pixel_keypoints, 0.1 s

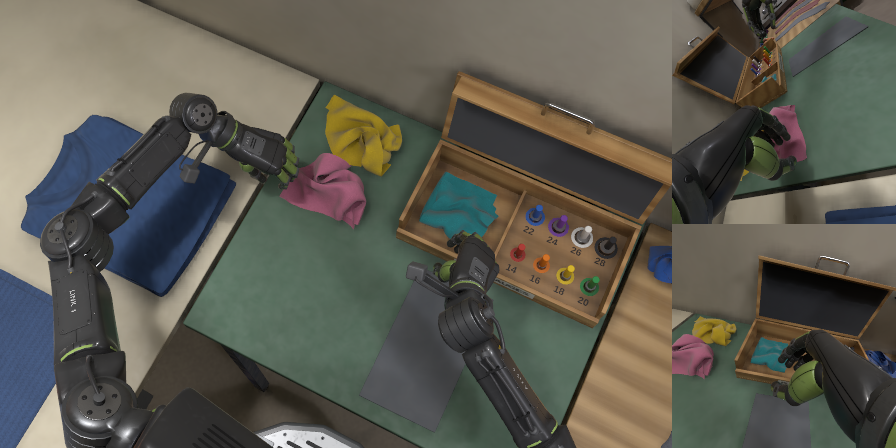R 189 55 1421, -27 -1 96, 60 -78 16, 31, tips 15 24 124, 21 70 125, 4 70 126, -13 70 121, -28 73 109. L -120 -83 1574, 14 37 92, -96 -20 22, 25, tips 15 -27 124, 21 -67 125, 4 -67 125, -12 -68 122, -28 -70 109. Base. Camera 2371, -4 -35 -94

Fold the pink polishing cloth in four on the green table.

R635576499589578495610541497t500500501i500500500m500500500r500500500l500501500 L432396508431433508455443508t500500500i500500500m500500500r500499500l500500500
